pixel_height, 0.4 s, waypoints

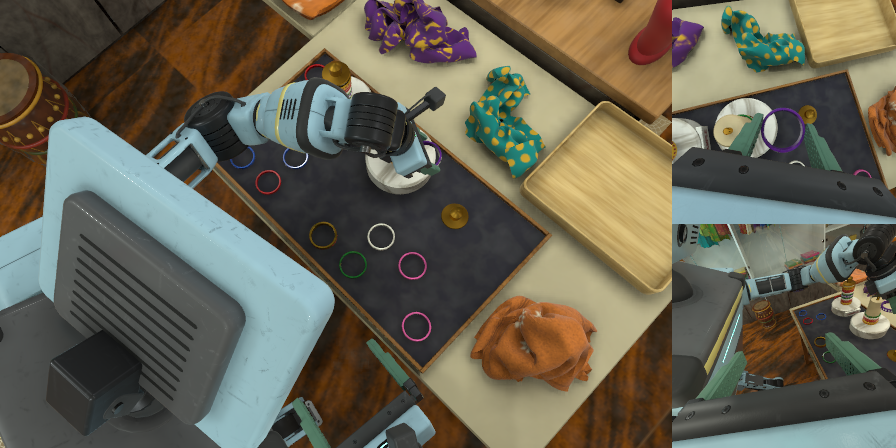R -53 648 -10, -57 40 72, 79 4 61, 110. L 92 812 378, 47 87 15, 29 1 -96, 57. Base. Camera 1004, -8 95 29, 100 9 0

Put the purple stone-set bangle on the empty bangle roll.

R338378356 L403120201500492501490
